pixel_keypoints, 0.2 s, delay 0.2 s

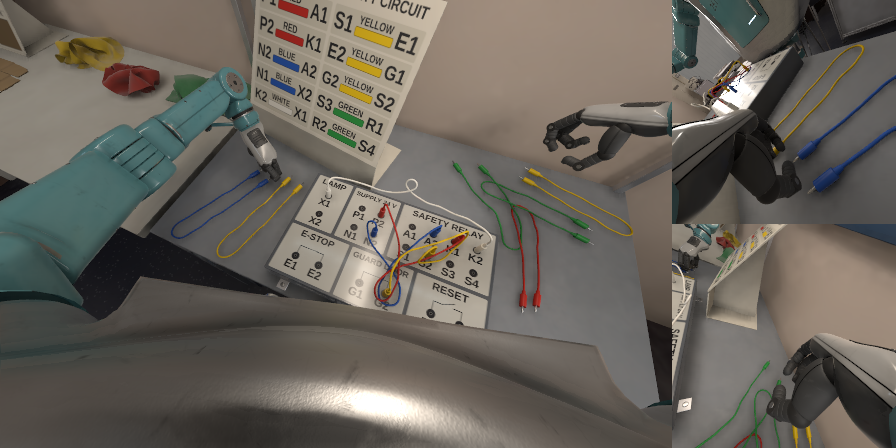R 438 -132 448, -16 49 86, -38 -83 41, 9, tips 18 30 107, 18 64 107, 6 43 74. L -187 -140 641, 0 44 90, -67 -66 33, 9, tips 17 -30 106, 18 -64 108, 6 -43 74. Base. Camera 1353, 0 -44 -90

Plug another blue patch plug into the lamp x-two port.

R794314500721406503712394497t500500500i500499500m500500500 L421391531430429528437441524t500500500i500500500m500500500
